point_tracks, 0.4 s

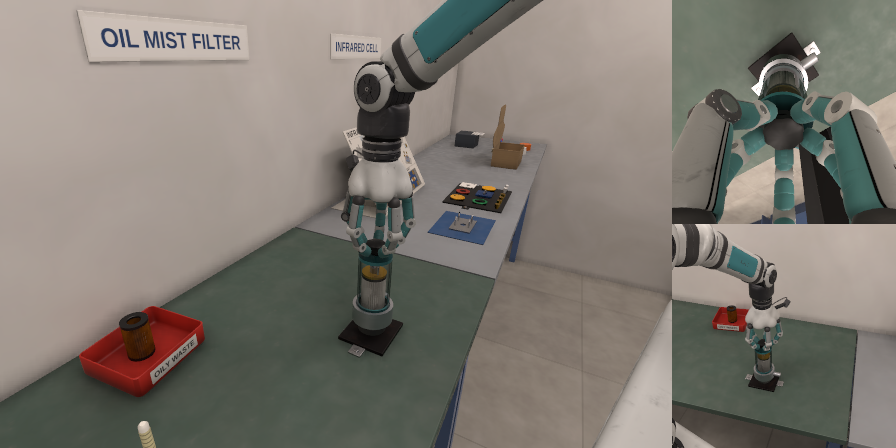R 69 34 654, -1 92 40, 86 21 -46, 30, tips 0 -23 146, 22 -7 145, 13 19 146, -13 19 146, -22 -8 146. Base. Camera 483, 1 -91 -40
0: (379.0, 174.7, 0.606)
1: (362.2, 239.4, 0.665)
2: (389.0, 246.3, 0.642)
3: (0.000, -0.023, 0.146)
4: (0.022, -0.007, 0.145)
5: (0.013, 0.019, 0.146)
6: (-0.013, 0.019, 0.146)
7: (-0.022, -0.008, 0.146)
base: (0.000, 0.000, 0.000)

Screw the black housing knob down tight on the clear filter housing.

0: (378.9, 173.6, 0.605)
1: (361.2, 238.8, 0.664)
2: (390.3, 245.0, 0.642)
3: (0.000, -0.025, 0.145)
4: (0.023, -0.007, 0.145)
5: (0.013, 0.019, 0.145)
6: (-0.014, 0.020, 0.146)
7: (-0.023, -0.008, 0.146)
